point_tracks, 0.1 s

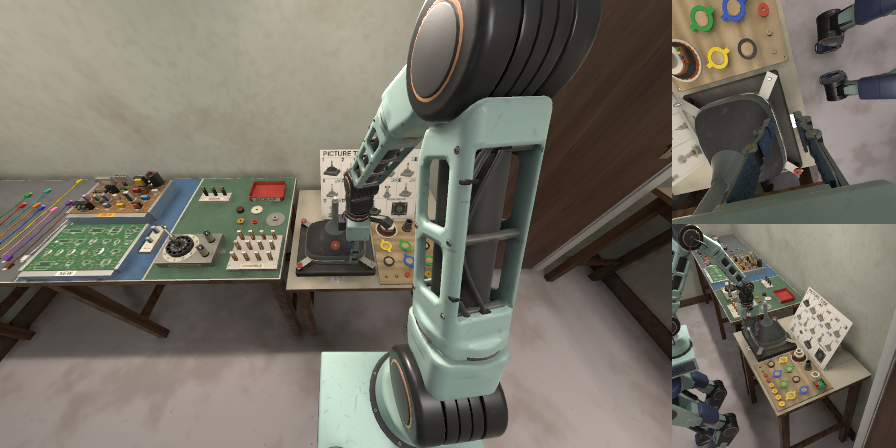R 57 92 727, 0 66 75, 2 75 -66, 36. Base. Camera 752, 0 -66 -75
0: (355.0, 227.4, 0.637)
1: (351.8, 244.2, 0.745)
2: (353.0, 258.6, 0.708)
base: (0.000, 0.000, 0.000)

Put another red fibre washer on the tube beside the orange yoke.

0: (371.8, 231.2, 0.647)
1: (366.4, 247.3, 0.755)
2: (368.4, 261.7, 0.718)
